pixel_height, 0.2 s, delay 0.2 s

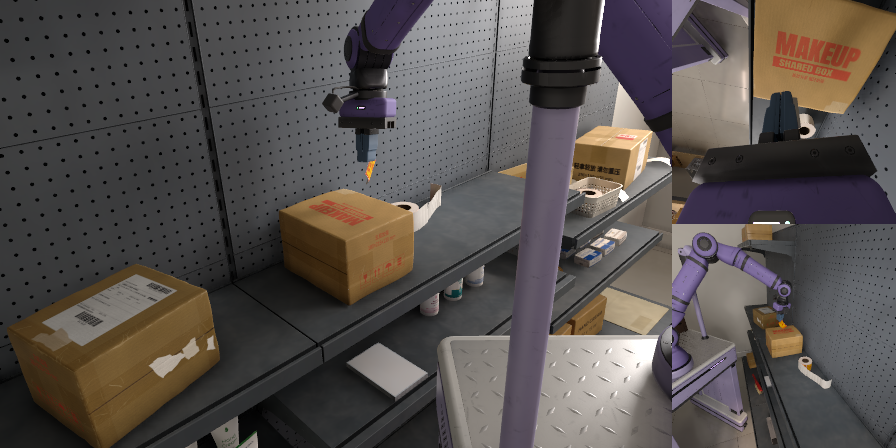R 41 268 904, -7 98 -19, -87 3 48, 0. Camera 517, -3 41 91, 100 6 0

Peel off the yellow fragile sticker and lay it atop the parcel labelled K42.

R324163255473524502503
